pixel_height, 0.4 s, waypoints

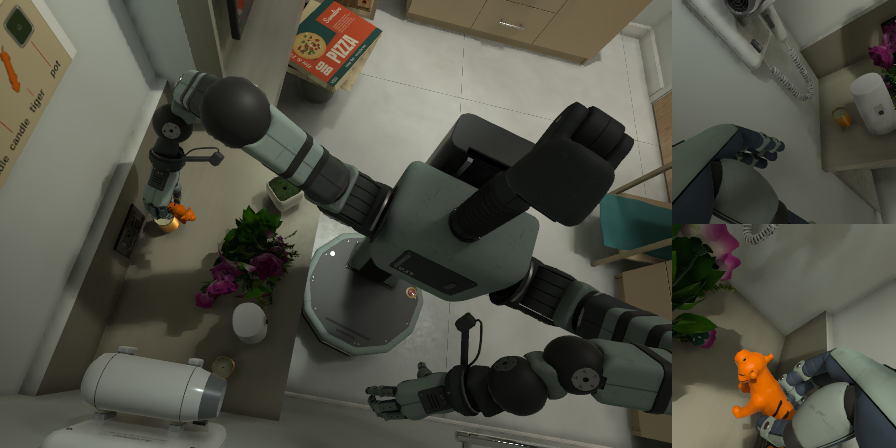R -244 790 309, -2 100 -2, -40 -3 -91, 17, tips 13 26 104, 18 56 105, 4 55 105, -10 53 102. L 198 650 -35, -8 99 15, 91 0 42, 81, tips 13 10 103, 18 -89 104, 3 -89 105, -11 -90 102. Base. Camera 1007, 14 93 34, 99 -14 0

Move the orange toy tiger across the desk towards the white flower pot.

R186189151500507500484t500507498i500494499m500496499r500499500 L396379357 B500500500
